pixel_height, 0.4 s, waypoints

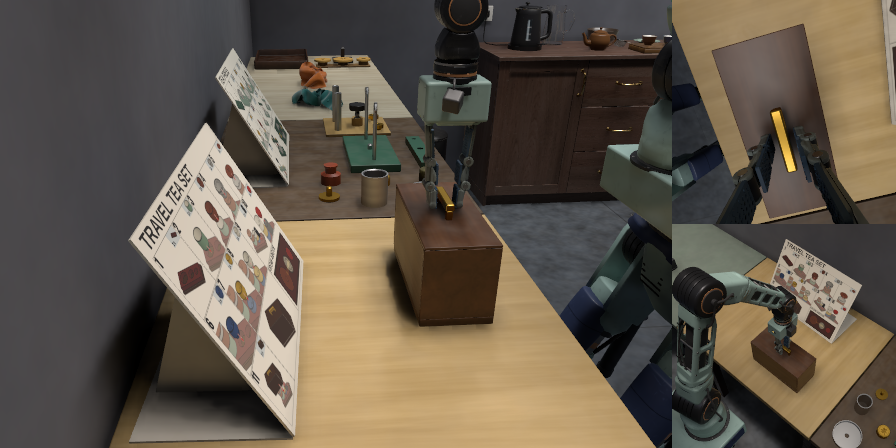R 173 353 855, 0 100 -1, -100 0 -7, 29. Base. Camera 518, 0 43 90, 100 0 0

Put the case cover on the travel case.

R445175194500500500516
